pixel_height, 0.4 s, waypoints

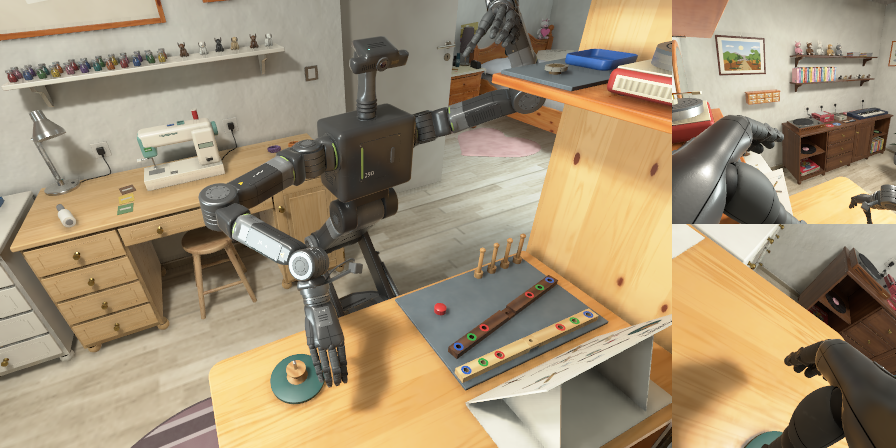R -52 726 552, 0 100 0, 27 0 -96, 96, tips 15 -12 123, 21 106 124, 4 106 125, -13 107 122, -28 104 102. L 327 168 976, -59 65 -48, -23 43 87, 96, tips 15 12 123, 21 -106 124, 4 -106 125, -13 -107 122, -28 -104 102. Base. Camera 848, -4 55 83, 100 7 0

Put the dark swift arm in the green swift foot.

R334357120500500500500t500500500i500500500m500500500r500500500l500500500 L481044679500500500500 B556560504
